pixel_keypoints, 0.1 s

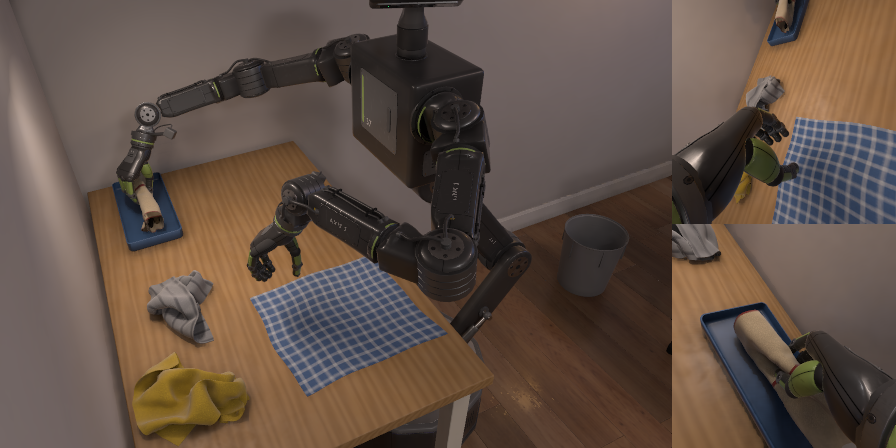R -520 -74 1515, 14 80 59, -57 55 -61, 0, tips 19 45 121, 21 69 124, 3 47 126, -12 53 122, -28 54 109. L -111 95 1149, 20 82 54, 92 3 -38, 44, tips 15 -17 124, 21 -77 126, 4 -76 125, -13 -77 121, -27 -79 109. Base. Camera 1672, -4 -80 -60

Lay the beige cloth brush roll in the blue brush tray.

R293404499312457502305464498t498507497i500499500m502494497r500501500l500500500 L431496500459568501434565499t500500500i500500500m500500500l500500500 B500500500
